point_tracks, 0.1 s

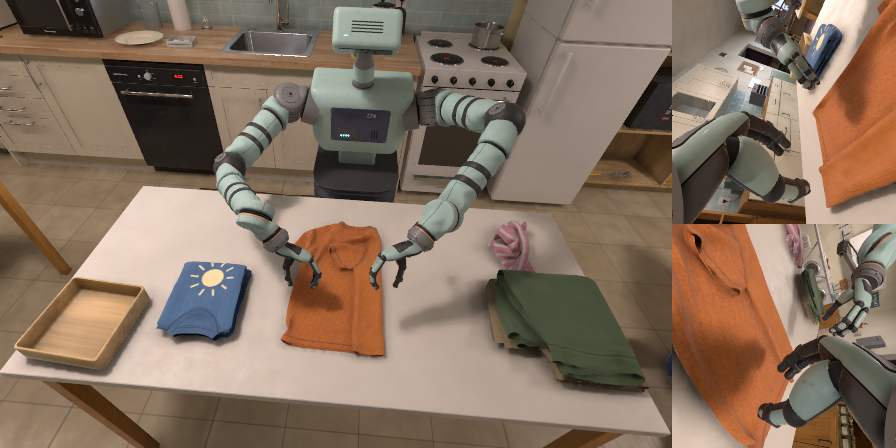R -86 145 862, 0 94 35, 100 2 -5, 42, tips 12 12 104, 18 66 105, 4 67 105. L 116 138 808, -19 95 27, 92 7 38, 41, tips 12 -12 104, 18 -66 105, 3 -67 105. Base. Camera 1610, 2 -72 -70
0: (298.5, 236.8, 0.820)
1: (288.1, 280.9, 0.864)
2: (312.8, 281.6, 0.860)
3: (0.012, 0.012, 0.104)
4: (0.018, 0.066, 0.105)
5: (0.004, 0.067, 0.105)
10: (396.8, 233.9, 0.776)
11: (395.9, 282.2, 0.819)
12: (373.2, 282.0, 0.796)
13: (0.012, -0.012, 0.104)
14: (0.018, -0.066, 0.105)
15: (0.003, -0.067, 0.105)
base: (0.000, 0.000, 0.000)

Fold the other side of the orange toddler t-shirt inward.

0: (290.5, 248.6, 0.806)
1: (280.7, 295.3, 0.840)
2: (305.9, 295.5, 0.836)
4: (0.018, 0.067, 0.105)
10: (396.9, 234.0, 0.776)
11: (396.1, 282.3, 0.820)
12: (373.2, 282.0, 0.796)
